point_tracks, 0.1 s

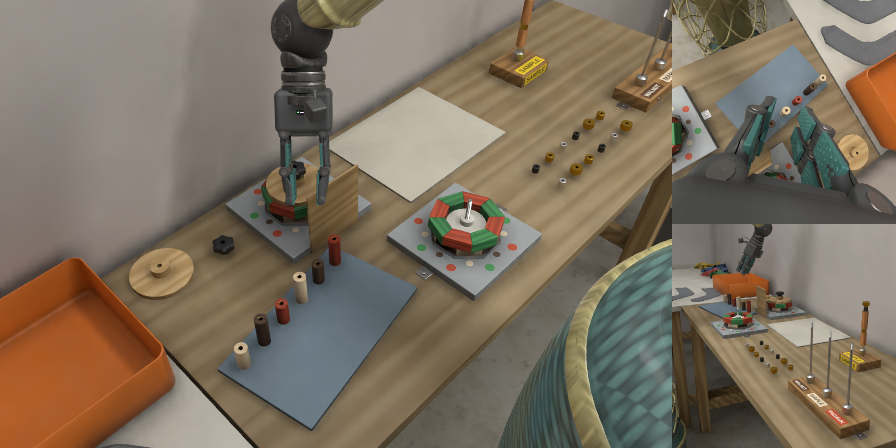R -45 -52 957, 1 96 28, -100 0 3, 32. Camera 865, -2 -70 -71
0: (303.2, 107.4, 0.923)
1: (322.6, 188.3, 0.956)
2: (287.8, 188.5, 0.957)

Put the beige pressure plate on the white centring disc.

0: (284.8, 109.8, 0.924)
1: (307.6, 189.0, 0.962)
2: (272.9, 190.7, 0.961)
